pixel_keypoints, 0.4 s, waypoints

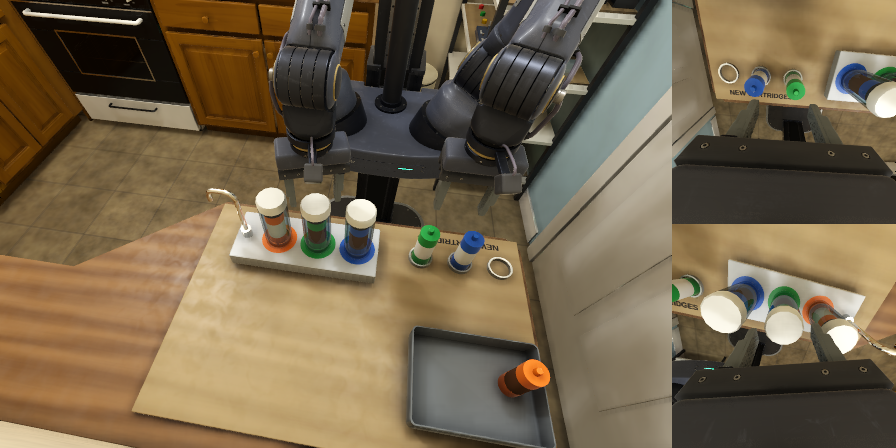R -37 -50 600, -1 58 81, -99 13 -11, 68. L 212 -33 573, -1 58 81, -99 -13 8, 64. Base. Camera 660, 1 -58 -81

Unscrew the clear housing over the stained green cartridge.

R477412574 L649389500598465500648474500
